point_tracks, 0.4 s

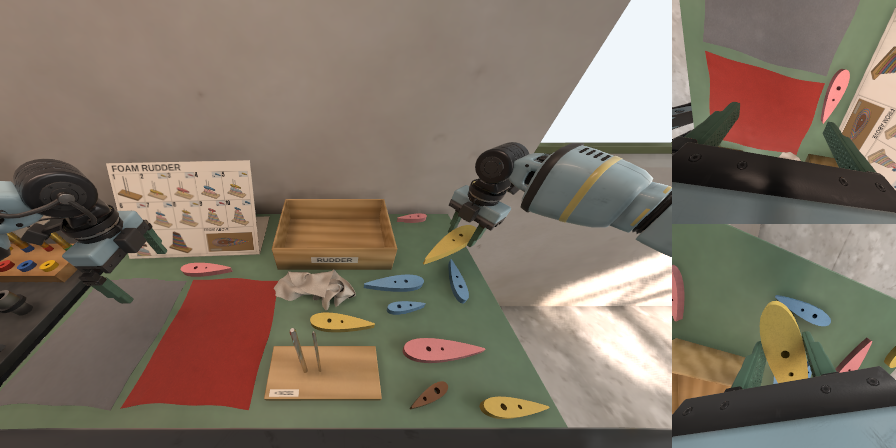R 334 30 593, 0 73 68, 55 57 -62, 47. L -402 99 468, 1 73 69, 0 -69 73, 110. Base. Head 0 43. Camera 587, 0 -73 -68
0: (481.2, 197.4, 0.512)
1: (450.3, 226.9, 0.614)
2: (472.9, 242.1, 0.572)
10: (100.8, 229.9, 0.385)
11: (160.0, 246.6, 0.515)
12: (120.9, 299.5, 0.421)
base: (0.000, 0.000, 0.000)
head: (-0.001, 0.752)

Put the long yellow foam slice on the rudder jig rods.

0: (481.2, 197.3, 0.512)
1: (450.3, 226.9, 0.614)
2: (472.9, 241.9, 0.573)
10: (100.8, 229.9, 0.386)
11: (160.0, 246.7, 0.515)
12: (120.9, 299.5, 0.421)
base: (-0.014, 0.000, 0.000)
head: (-0.001, 0.749)
